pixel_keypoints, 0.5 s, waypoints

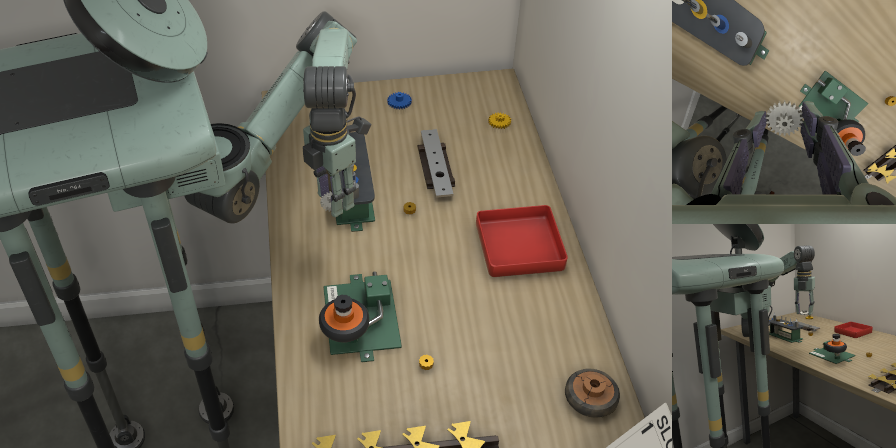R -6 -52 1640, 4 70 72, 61 55 -57, 45. Base. Camera 1337, -4 -69 -72

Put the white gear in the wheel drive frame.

R504296563492366553520374567 B500500500
